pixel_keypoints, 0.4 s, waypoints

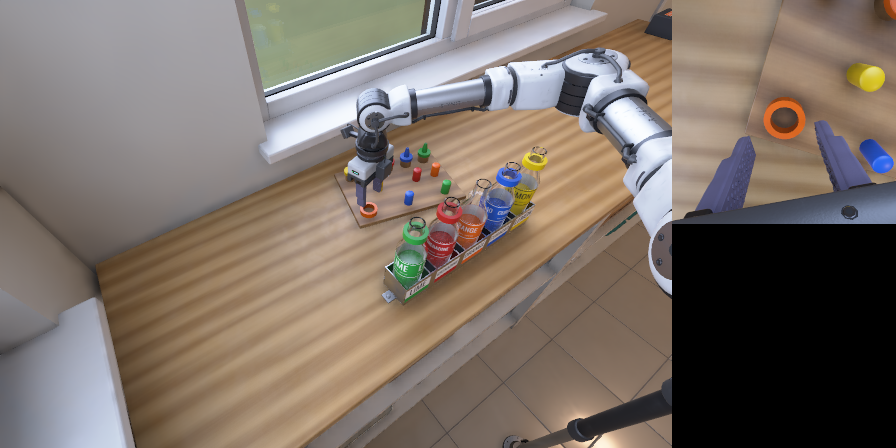R 81 -73 827, 4 65 76, 64 -60 48, 53. Base. Camera 661, -4 -65 -76

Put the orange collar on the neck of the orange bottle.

R534420550528479557536468533 B500500500
